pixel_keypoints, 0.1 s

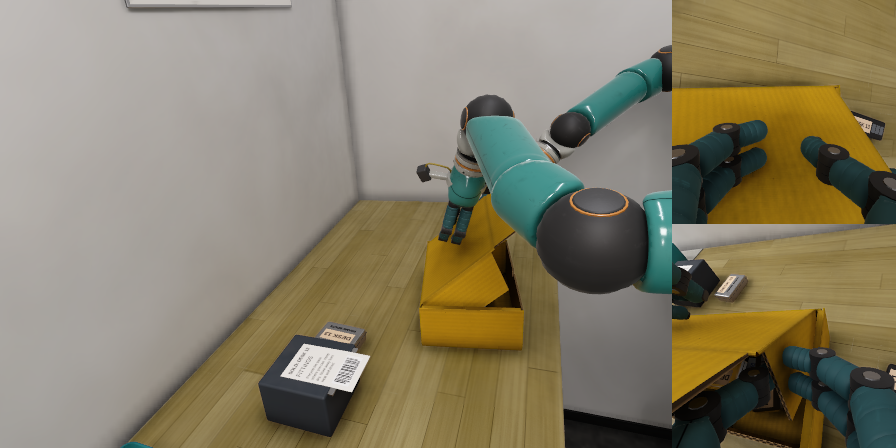R 306 -23 917, -70 70 11, 3 -13 99, 0, tips 0 -8 146, 12 7 144, -12 10 147. L 213 5 820, -3 67 74, 27 -71 65, 24, tips 0 21 146, 12 -20 146, -12 -20 147. Base. Camera 522, -13 -91 -39

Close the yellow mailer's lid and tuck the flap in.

R688422501647486500644484500t500518490i500499501m500481490 L628431501614488503611518498t500500500i500500500m500500500 B500500500
